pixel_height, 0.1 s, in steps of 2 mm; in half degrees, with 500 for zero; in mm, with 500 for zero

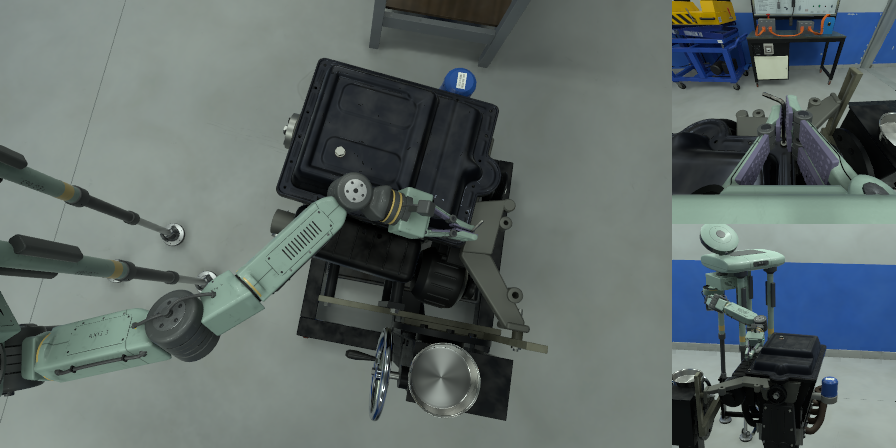R 249 865 133, 92 30 -24, -25 0 -97, 4. Camera 1885, 0 99 17, 100 0 0

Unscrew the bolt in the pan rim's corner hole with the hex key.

R463231508500499501496
